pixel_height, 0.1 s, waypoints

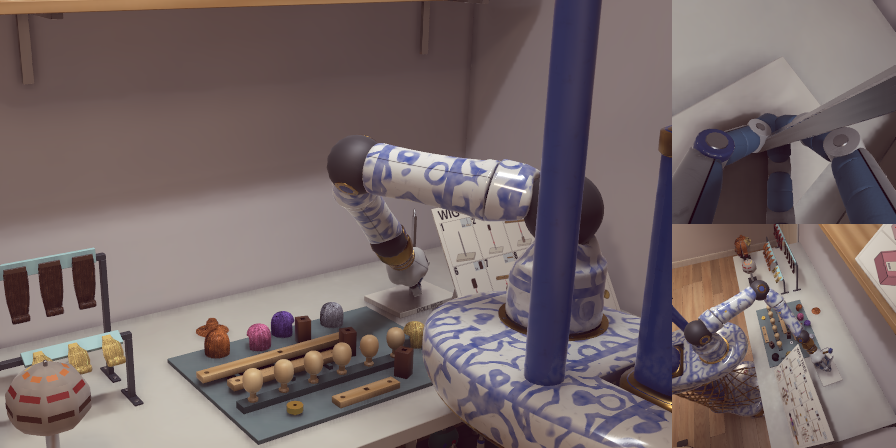R 187 703 1797, 32 64 70, 91 0 -41, 0, tips 0 -12 150, 6 -4 145, -4 -3 145. Base. Camera 747, 0 30 95, 100 -1 0

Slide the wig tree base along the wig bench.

R421285040499500499537t500535478i470490475m529488474 B500500500
